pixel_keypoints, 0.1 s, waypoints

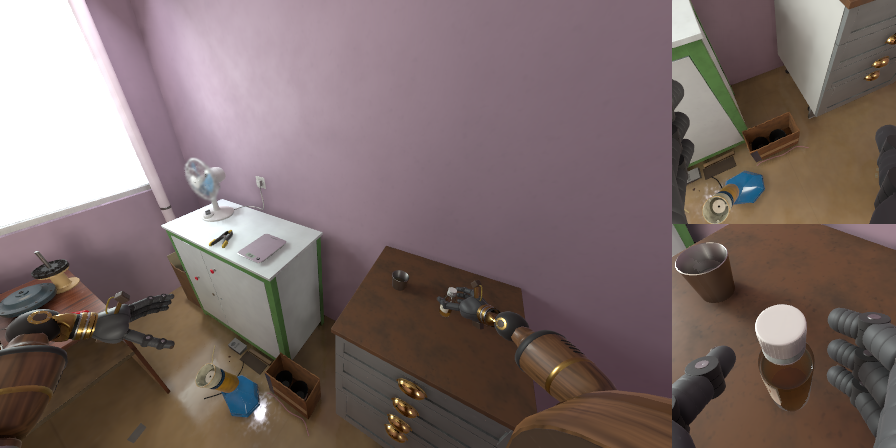R 427 272 857, -21 -2 98, 97 -12 20, 65, tips 0 -44 145, 23 38 147, 0 39 147, -23 39 147. L -481 277 657, 66 24 71, 53 51 -67, 126, tips 0 76 145, 23 -74 147, 0 -74 147, -23 -74 147. Head -15 32. Camera 777, 0 -85 -52

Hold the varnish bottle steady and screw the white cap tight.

R640629505605612504621606503t500504499i500496499m500495499r500496499 L274648500
